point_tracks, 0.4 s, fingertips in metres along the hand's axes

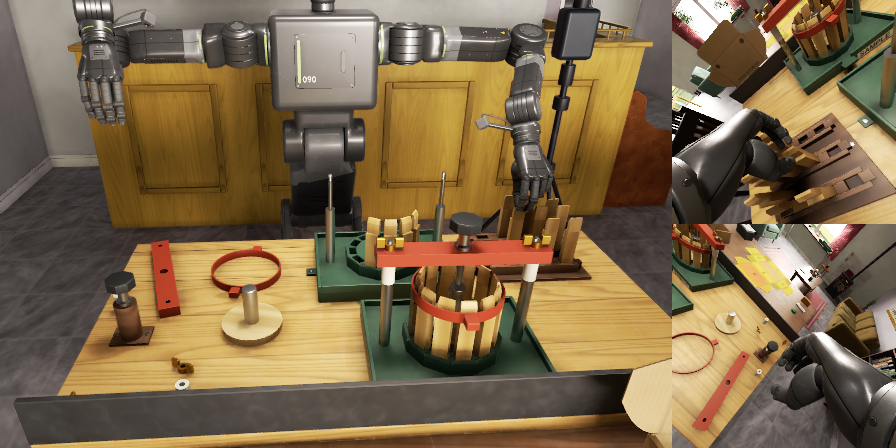R -438 -219 1052, 0 89 46, 32 44 -84, 30, tips 15 24 124, 21 69 125, 4 69 125, -12 70 122, -28 72 109. L 432 -48 1228, 0 88 47, -7 -47 88, 19, tips 15 -30 124, 23 -64 125, 6 -64 126, -10 -40 66, -22 -39 60. Base. Camera 674, 0 -89 -46
0: (105.2, 52.2, 0.996)
1: (117.5, 110.9, 1.073)
2: (116.8, 117.5, 1.031)
3 thumb: (0.015, 0.024, 0.124)
4 index: (0.021, 0.069, 0.125)
5 middle: (0.004, 0.069, 0.125)
6 ring: (-0.012, 0.070, 0.122)
7 little: (-0.028, 0.072, 0.109)
10: (528.1, 154.0, 1.172)
11: (516.0, 198.8, 1.246)
12: (522.3, 206.0, 1.211)
13 thumb: (0.015, -0.030, 0.124)
14 index: (0.023, -0.064, 0.125)
15 middle: (0.006, -0.064, 0.126)
16 ring: (-0.010, -0.040, 0.066)
17 little: (-0.022, -0.039, 0.060)
base: (0.000, 0.000, 0.000)

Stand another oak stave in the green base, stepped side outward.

0: (105.3, 52.4, 0.996)
1: (117.6, 111.1, 1.072)
2: (116.9, 117.7, 1.031)
4 index: (0.021, 0.069, 0.126)
7 little: (-0.027, 0.072, 0.109)
10: (526.6, 163.3, 1.182)
11: (515.5, 208.2, 1.251)
12: (520.1, 213.6, 1.226)
13 thumb: (0.015, -0.035, 0.124)
14 index: (0.023, -0.059, 0.125)
15 middle: (0.006, -0.058, 0.126)
17 little: (-0.021, -0.039, 0.060)
